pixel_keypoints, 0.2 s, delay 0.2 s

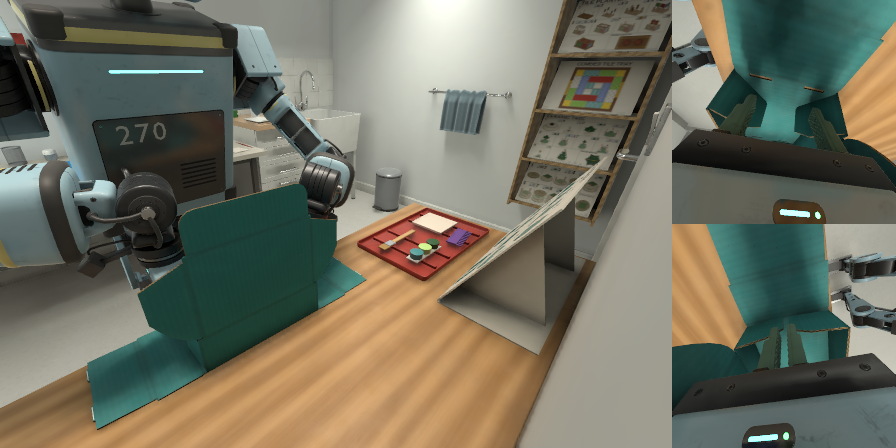R -258 156 511, 0 89 45, -65 -34 68, 11. L -95 113 648, -30 94 18, 65 34 -68, 74. Base. Camera 442, 1 -89 -45

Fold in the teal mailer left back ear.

R329555512350652509343634515 L464503484465607464432562504 B500500500
